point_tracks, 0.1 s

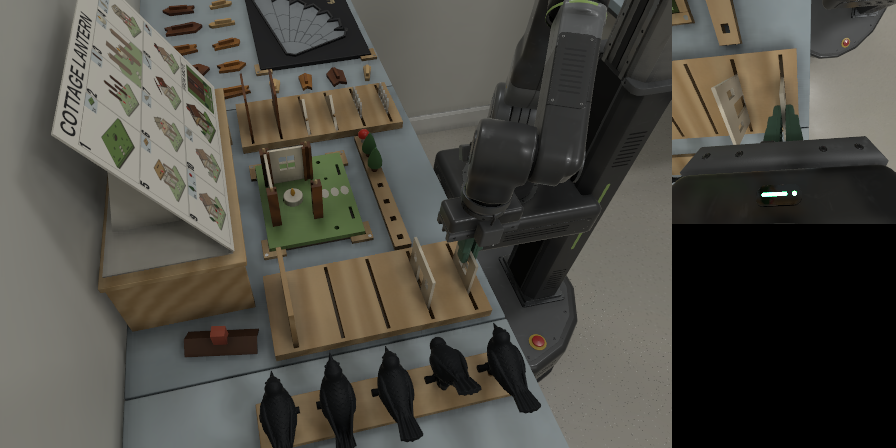R 215 47 834, 2 63 78, 98 -18 12, 4. Base. Camera 763, -2 -63 -77
0: (481.9, 203.4, 0.741)
1: (459.7, 253.5, 0.833)
2: (473.8, 250.7, 0.836)
base: (0.000, 0.000, 0.000)

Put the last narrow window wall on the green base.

0: (486.2, 189.0, 0.718)
1: (464.2, 242.0, 0.810)
2: (476.1, 239.7, 0.813)
